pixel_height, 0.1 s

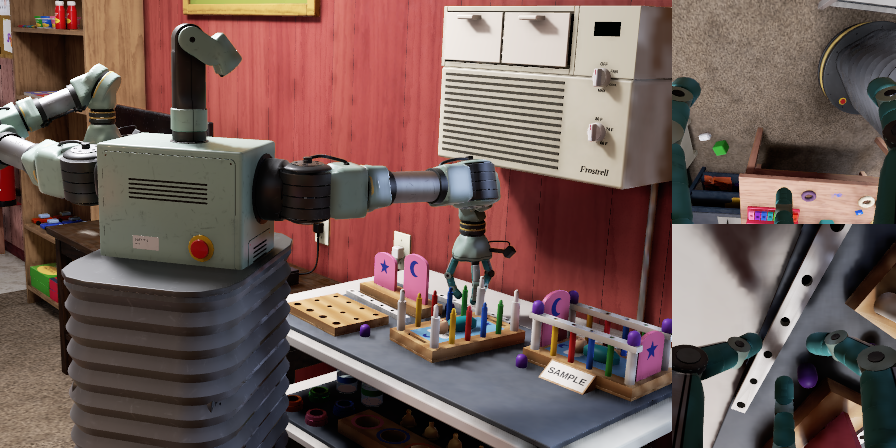R 334 613 1939, 4 100 1, -84 4 -55, 43, tips 0 -30 146, 26 15 146, -25 15 147. L -531 381 1969, 0 100 0, 97 0 -26, 142, tips 0 82 147, 71 -41 147, -71 -41 147. Base. Camera 669, 1 23 97, 100 -2 0

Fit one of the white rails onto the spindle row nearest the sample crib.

R471298046499497502501t500500500i500499500m500499500 L104186288500500500500 B500500500
